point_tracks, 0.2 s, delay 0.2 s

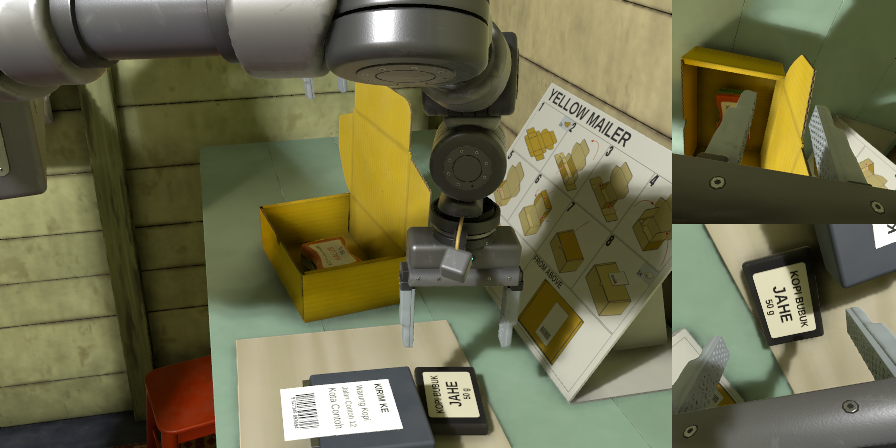R 131 119 792, 2 90 44, -100 1 2, 95. L -16 -220 1168, 11 88 47, 94 -24 24, 44. Base. Camera 571, -1 -90 -44
0: (462.3, 234.4, 0.739)
1: (508.3, 331.9, 0.791)
2: (402.9, 332.5, 0.793)
10: (316.0, 10.5, 1.111)
11: (343.7, 82.2, 1.175)
12: (305.9, 90.2, 1.160)
base: (0.000, 0.000, 0.000)

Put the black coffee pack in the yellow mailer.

0: (460.0, 250.4, 0.751)
1: (505.6, 345.4, 0.803)
2: (401.7, 346.1, 0.805)
10: (316.1, 10.7, 1.112)
11: (343.7, 82.4, 1.176)
12: (306.0, 90.4, 1.160)
